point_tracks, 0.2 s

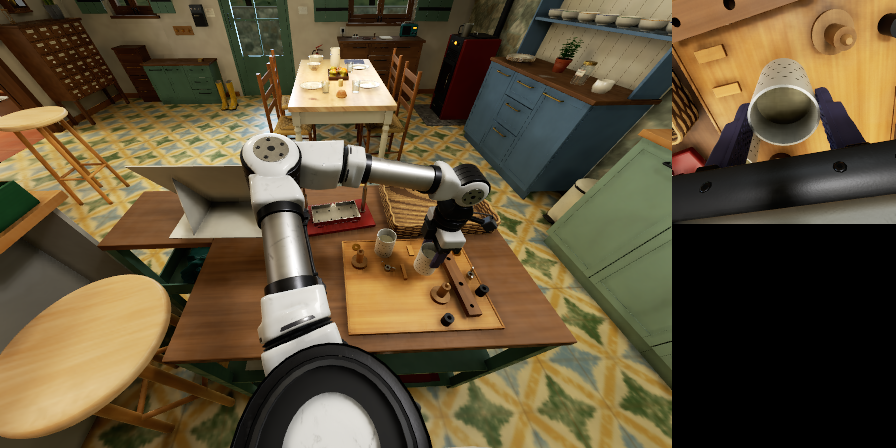R 253 78 597, 0 68 73, 2 73 -68, 57. Base. Camera 608, 0 -68 -73
0: (445.9, 221.3, 0.509)
1: (425.5, 241.0, 0.623)
2: (434.6, 264.8, 0.570)
base: (0.000, 0.000, 0.000)

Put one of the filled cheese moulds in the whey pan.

0: (432.5, 201.1, 0.492)
1: (414.7, 226.6, 0.603)
2: (421.5, 246.6, 0.557)
